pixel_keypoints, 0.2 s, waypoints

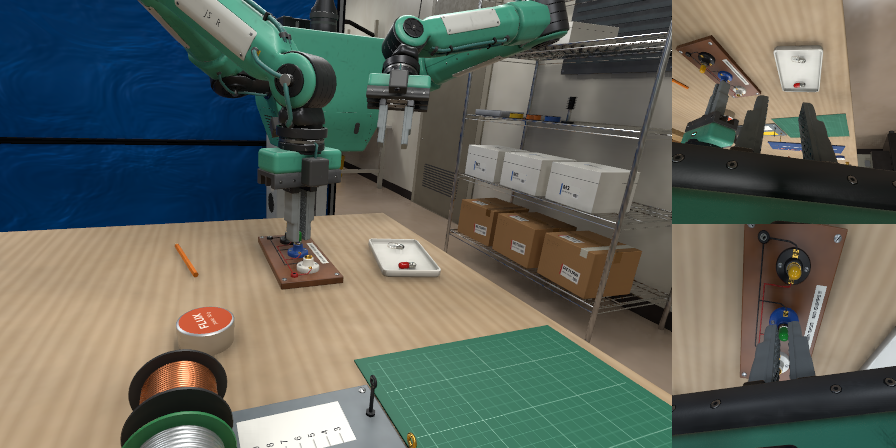R -55 11 601, -6 95 30, 78 -14 61, 9. L 100 -148 721, -14 95 -27, 98 10 -16, 30. Camera 241, 5 -95 -30

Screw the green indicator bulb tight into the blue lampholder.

R466388502454510512471510490 L562287500
